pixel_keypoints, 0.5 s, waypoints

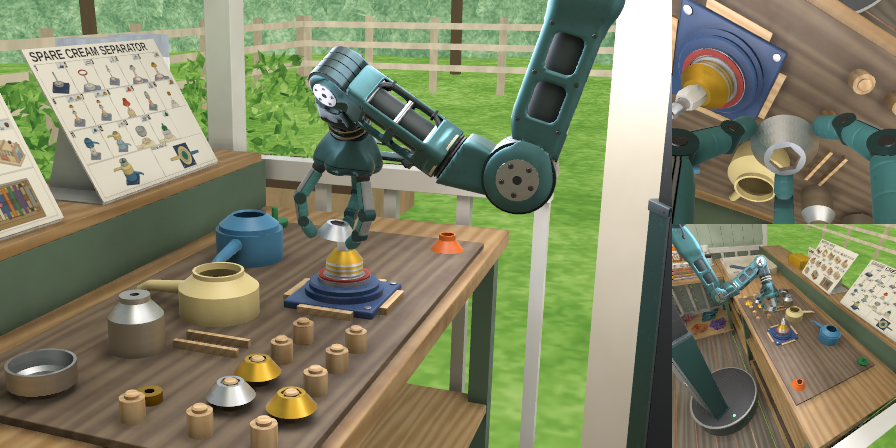R 2 9 1266, -14 94 32, -42 23 -88, 56, tips 0 -35 152, 32 18 152, -32 18 152. Base. Camera 491, 0 -97 -26

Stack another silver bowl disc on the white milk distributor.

R509366585519472569497484585t500501500i498499500m502499500
